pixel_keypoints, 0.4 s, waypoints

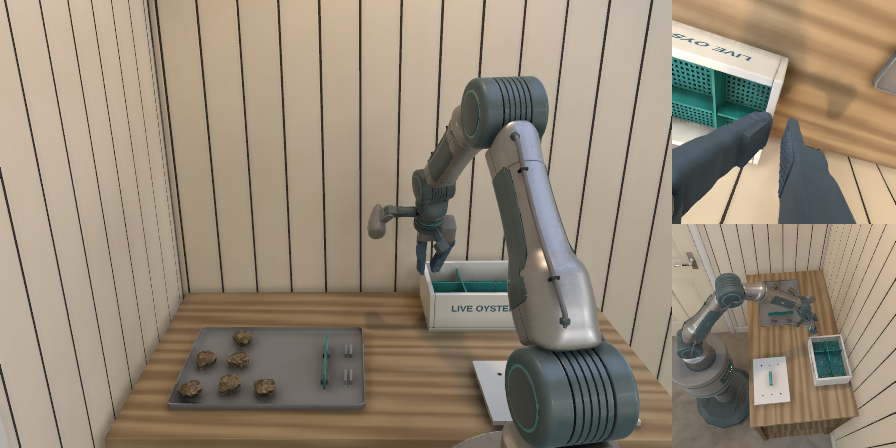R 212 104 1402, 2 76 65, -100 1 2, 14. Base. Camera 755, -2 -94 -35

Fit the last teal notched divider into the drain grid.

R548546431553602436538603436 B500500500
